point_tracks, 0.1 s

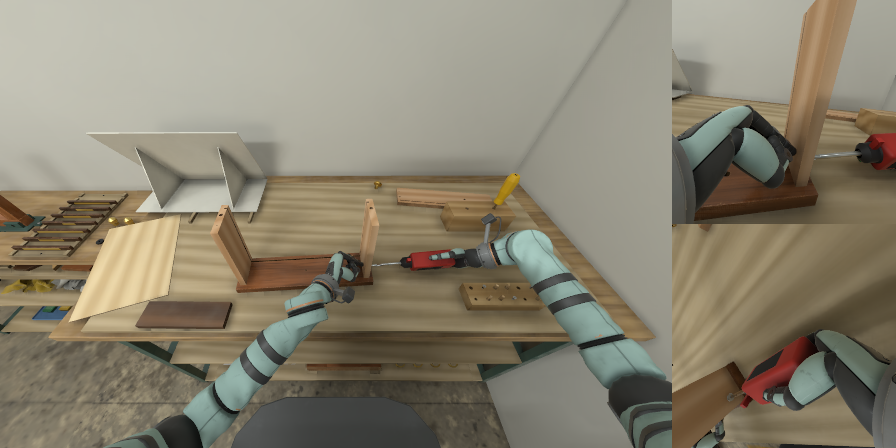R 250 96 618, -100 7 5, 8 43 90, 35, tips 12 16 104, 17 63 105, 4 64 105. L 63 106 608, 79 12 60, 25 83 -50, 0, tips 18 -37 68, 15 -39 104, 5 -36 62. Base. Head 0 42. Camera 582, 0 -69 -72
0: (475.7, 256.1, 0.612)
1: (432.4, 256.0, 0.593)
2: (426.4, 262.0, 0.643)
3: (0.012, 0.016, 0.104)
4: (0.017, 0.063, 0.105)
5: (0.004, 0.064, 0.105)
10: (321.0, 262.8, 0.536)
11: (360.2, 267.2, 0.603)
12: (357.8, 260.2, 0.613)
13: (0.018, -0.037, 0.068)
14: (0.015, -0.039, 0.104)
15: (0.005, -0.036, 0.062)
base: (0.000, 0.000, 0.000)
head: (-0.001, 0.732)

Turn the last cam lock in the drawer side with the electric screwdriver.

0: (474.2, 256.1, 0.612)
1: (430.0, 257.0, 0.600)
2: (425.8, 261.4, 0.636)
3: (0.020, 0.060, 0.082)
4: (0.017, 0.030, 0.092)
5: (0.004, 0.045, 0.098)
10: (322.6, 262.6, 0.537)
11: (361.7, 267.0, 0.603)
12: (359.4, 260.0, 0.613)
13: (0.017, -0.037, 0.068)
14: (0.014, -0.043, 0.105)
